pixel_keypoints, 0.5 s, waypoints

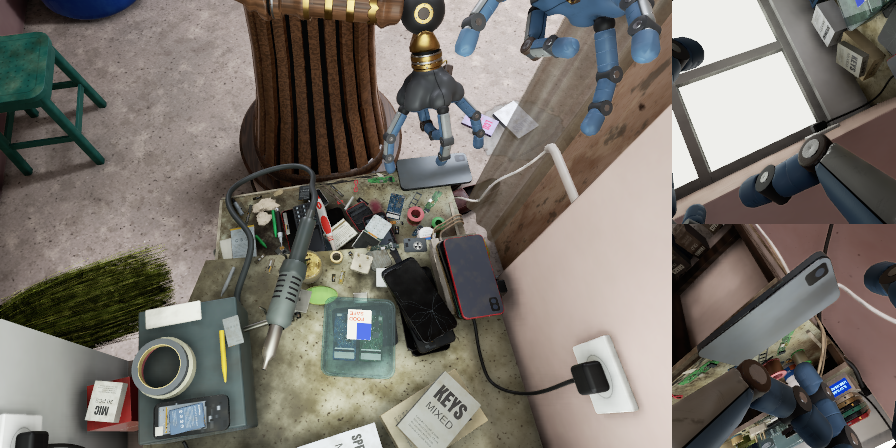R 210 -151 1006, 18 86 48, 24 44 -87, 0, tips 0 34 119, 99 0 179, 0 28 179, -100 0 179. L 234 -166 559, -40 91 1, -30 -14 94, 84, tips 0 -34 132, 100 0 179, 0 -138 161, -99 0 179. Camera 1721, -1 -40 -92

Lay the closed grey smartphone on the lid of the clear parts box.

R609322509599403507600407507t500500500i500500500m500500500r500500500 L737154501667300504730280497t500500499i500500500m500499499r500500500
